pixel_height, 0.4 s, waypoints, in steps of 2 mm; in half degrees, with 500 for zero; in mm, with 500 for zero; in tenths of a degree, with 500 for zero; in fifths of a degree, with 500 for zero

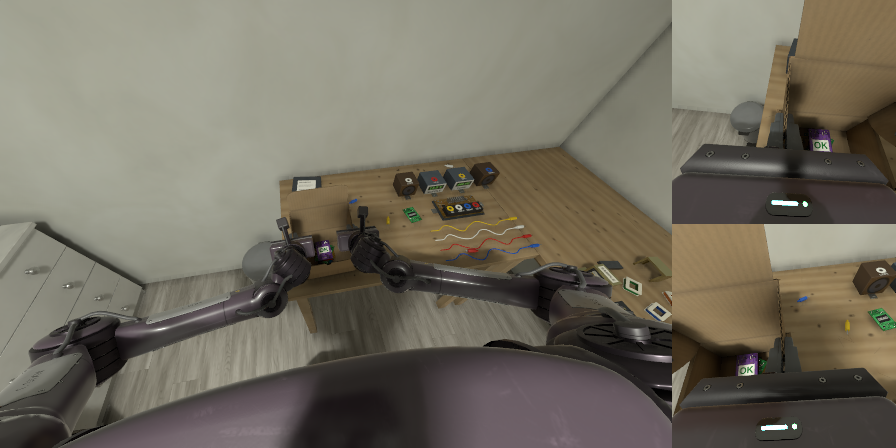R 48 586 419, -13 60 79, 99 0 16, 2. L -131 587 385, -16 60 78, 98 0 20, 2. Base. Head -10 53. Camera 1547, 0 80 60, 100 0 0

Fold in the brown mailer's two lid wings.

R351235470530497505498 L295243470531495505498 B500500500
